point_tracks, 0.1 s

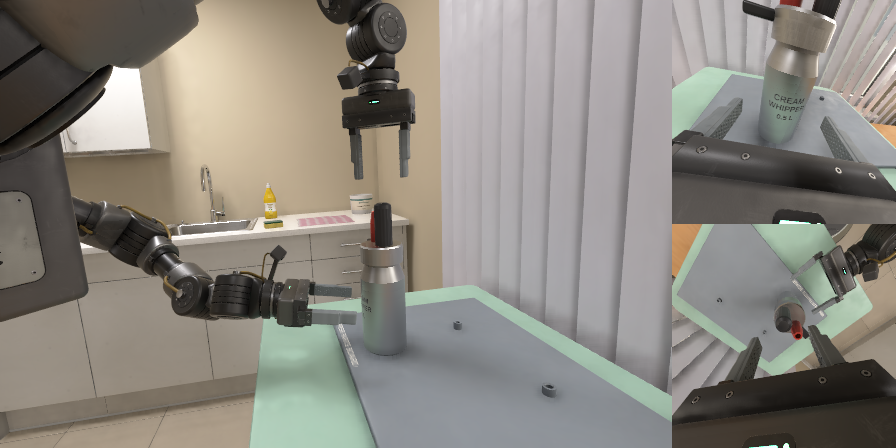R 75 -88 551, 6 99 16, -93 0 38, 66. L 21 146 607, 100 6 3, 2 15 -99, 110. Base. Camera 339, -6 -99 -16
0: (376.9, 94.8, 0.533)
1: (405.8, 168.7, 0.535)
2: (355.3, 171.6, 0.568)
10: (280.7, 298.8, 0.603)
11: (348.5, 317.9, 0.543)
12: (344.5, 289.8, 0.671)
base: (0.000, 0.000, 0.000)

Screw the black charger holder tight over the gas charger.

0: (376.3, 84.9, 0.531)
1: (405.3, 159.1, 0.533)
2: (354.6, 162.6, 0.565)
10: (260.6, 297.7, 0.603)
11: (326.2, 316.4, 0.542)
12: (326.6, 288.7, 0.671)
